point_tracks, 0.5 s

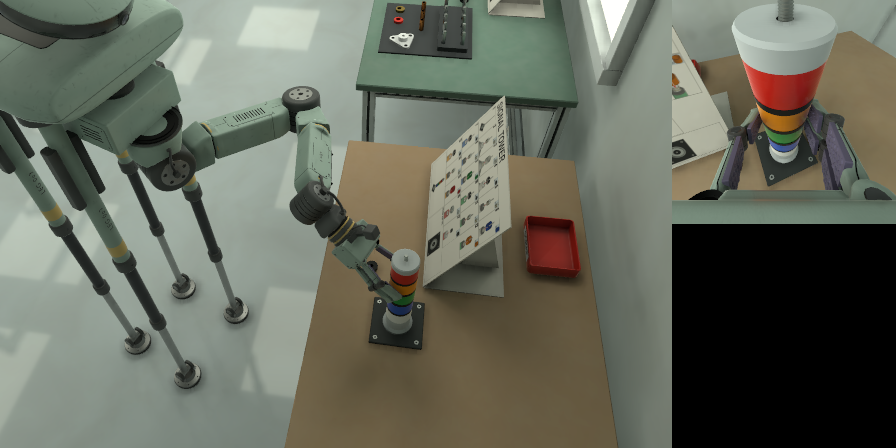R 129 123 1155, 73 67 14, -52 67 -52, 54. Base. Camera 1147, -2 -62 -78
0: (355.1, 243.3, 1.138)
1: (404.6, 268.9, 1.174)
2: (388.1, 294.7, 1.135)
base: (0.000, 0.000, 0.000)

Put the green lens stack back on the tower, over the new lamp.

0: (355.0, 243.5, 1.139)
1: (403.8, 270.0, 1.174)
2: (388.5, 293.9, 1.138)
